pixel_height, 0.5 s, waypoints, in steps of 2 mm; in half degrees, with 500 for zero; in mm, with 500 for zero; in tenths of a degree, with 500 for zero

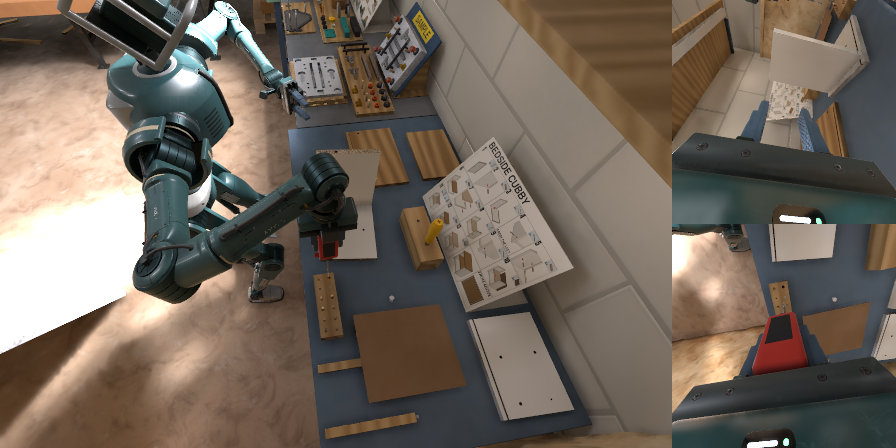R -13 588 323, 0 100 -2, 98 0 19, 42. L -97 680 878, 59 -1 -81, 1 100 0, 42. Base. Camera 1712, 1 85 53, 100 -1 0

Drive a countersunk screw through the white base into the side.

R328241562500500501479 L305110515500500500500 B582500502
